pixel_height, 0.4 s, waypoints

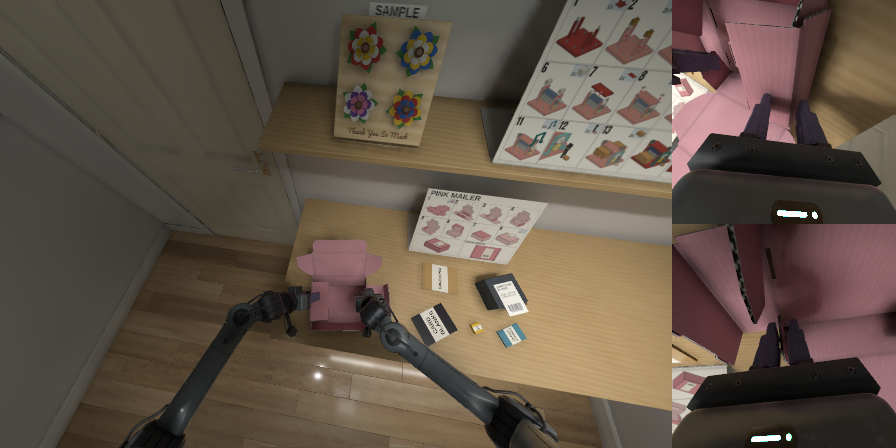R 112 895 146, 0 91 41, -100 1 -3, 16. L -90 858 139, 48 83 29, -88 45 14, 37. Base. Head 0 63. Camera 946, 0 89 45, 100 0 0

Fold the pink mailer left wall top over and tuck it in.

R368296106477465489500 L312296080506496512499 B500500500
